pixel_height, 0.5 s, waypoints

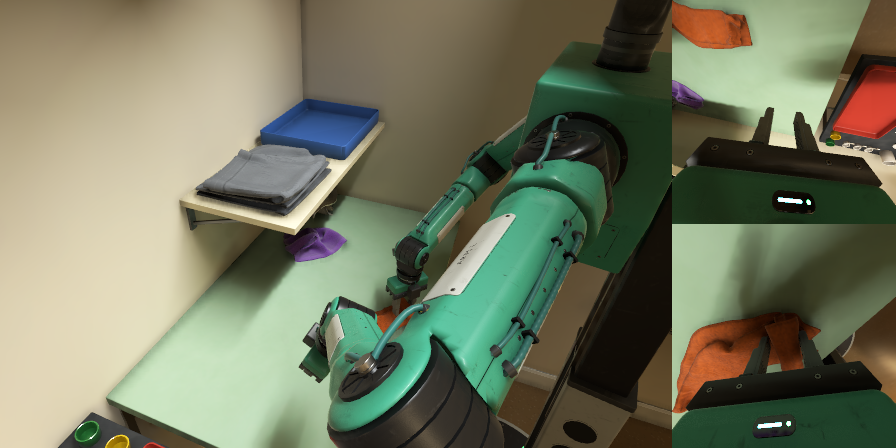R 215 929 927, 0 100 0, 90 0 43, 42. L -27 703 552, -27 90 35, -52 17 -84, 30. Base. Camera 953, 1 56 83, 100 -2 0

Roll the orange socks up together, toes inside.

R400304024500500500500 L315361250499499500500 B500500500
